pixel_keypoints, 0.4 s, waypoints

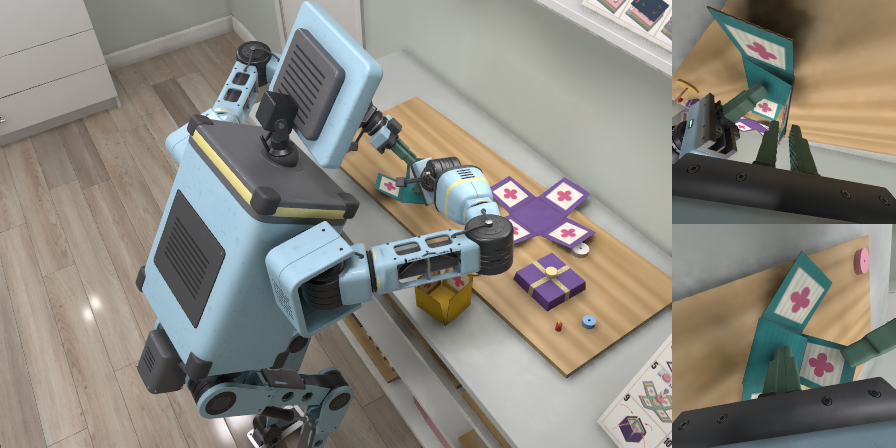R 217 -93 1831, -19 14 97, -36 -93 7, 0. L 200 -176 1838, 72 65 24, 23 -55 80, 15. Base. Camera 1267, -8 -71 -70

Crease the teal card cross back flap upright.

R594426497 L541357498574399496572405502 B500500500
